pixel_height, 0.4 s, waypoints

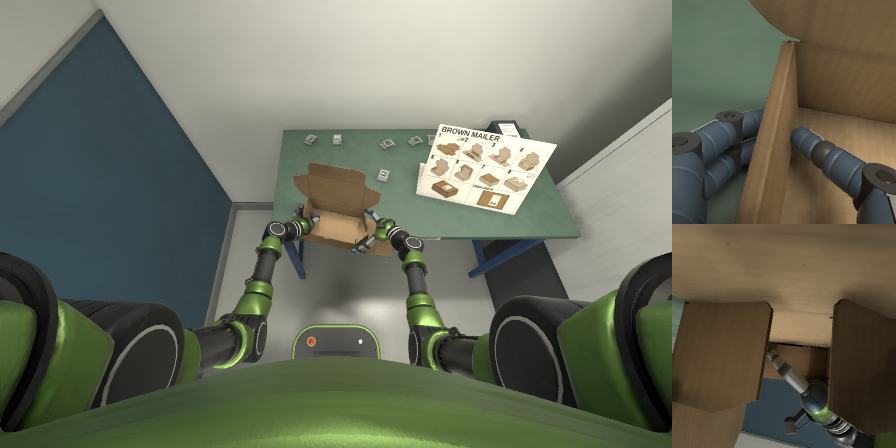R 87 874 441, -82 50 28, -21 19 -96, 126, tips 0 -90 136, 12 89 137, -12 89 136. L -117 883 518, 9 61 78, 99 1 -13, 14, tips 0 13 143, 12 -18 145, -12 -19 145. Base. Head 0 62. Camera 913, 0 88 47, 100 0 0

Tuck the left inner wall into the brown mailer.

R356228039500500500499t500504502i500495502m500496502 L308214023499500500507t500507502i500498501m500501500 B500500500
